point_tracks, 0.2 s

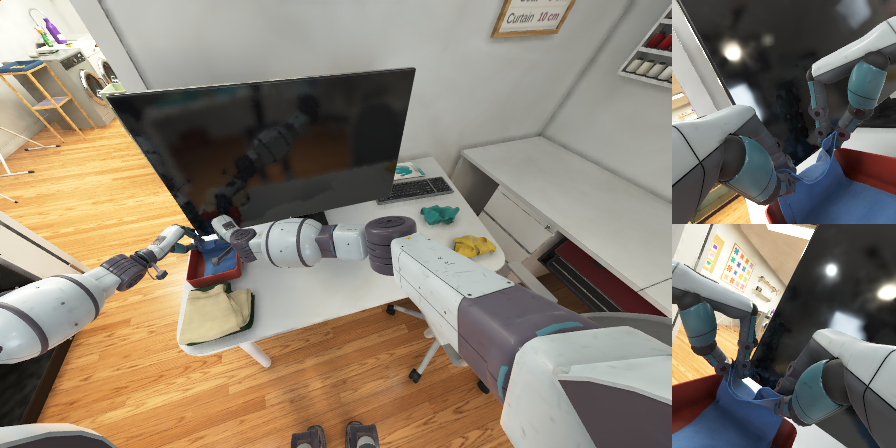R -445 47 885, -43 32 84, -50 -86 8, 0, tips 21 50 154, 31 64 155, 7 57 152. L -541 69 875, 21 18 96, -9 98 -17, 0, tips 22 -46 154, 32 -63 155, 9 -59 154. Base. Head -5 48. Camera 1073, 0 -67 -74
0: (222.7, 225.3, 0.784)
1: (223.5, 237.1, 0.884)
2: (221.2, 232.7, 0.885)
3: (0.021, 0.050, 0.154)
4: (0.031, 0.064, 0.155)
5: (0.007, 0.057, 0.152)
10: (168.2, 236.8, 0.760)
11: (196.1, 243.1, 0.874)
12: (197.1, 238.0, 0.877)
13: (0.022, -0.046, 0.154)
14: (0.032, -0.063, 0.155)
15: (0.009, -0.059, 0.154)
base: (0.000, 0.000, 0.000)
head: (-0.086, 0.836)

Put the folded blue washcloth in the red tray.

0: (222.8, 226.3, 0.786)
1: (223.8, 239.5, 0.884)
2: (221.5, 235.0, 0.886)
3: (0.026, 0.087, 0.136)
4: (0.028, 0.037, 0.143)
5: (0.007, 0.052, 0.149)
10: (168.2, 237.3, 0.758)
11: (196.1, 245.1, 0.870)
12: (197.2, 240.0, 0.874)
13: (0.026, -0.084, 0.137)
14: (0.028, -0.037, 0.143)
15: (0.007, -0.049, 0.148)
